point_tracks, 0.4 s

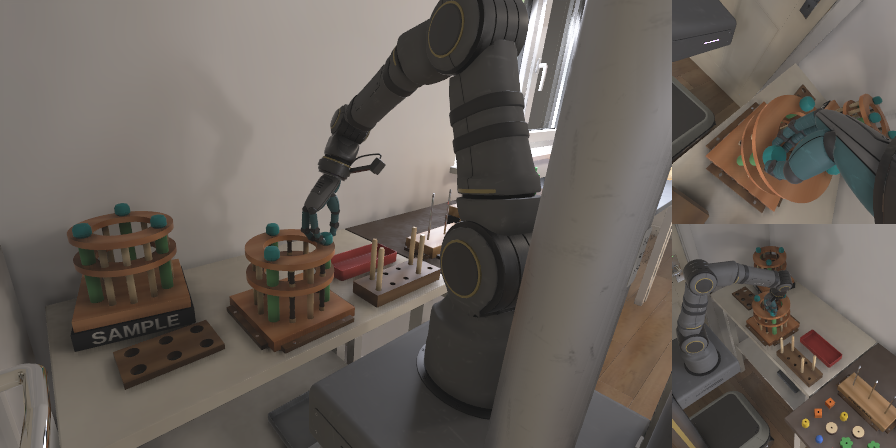R -21 21 729, 13 87 47, -78 38 -50, 19, tips 14 23 104, 21 53 106, 5 55 106. Base. Camera 442, 3 -94 -34
0: (314.6, 176.9, 0.673)
1: (332.0, 229.6, 0.739)
2: (316.3, 237.5, 0.720)
3: (0.014, 0.023, 0.104)
4: (0.021, 0.053, 0.106)
5: (0.005, 0.055, 0.106)
base: (0.000, 0.000, 0.000)

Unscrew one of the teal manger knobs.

0: (328.3, 178.4, 0.666)
1: (324.5, 230.2, 0.740)
2: (325.9, 237.1, 0.719)
3: (0.013, 0.039, 0.099)
4: (0.018, 0.043, 0.102)
5: (0.005, 0.045, 0.102)
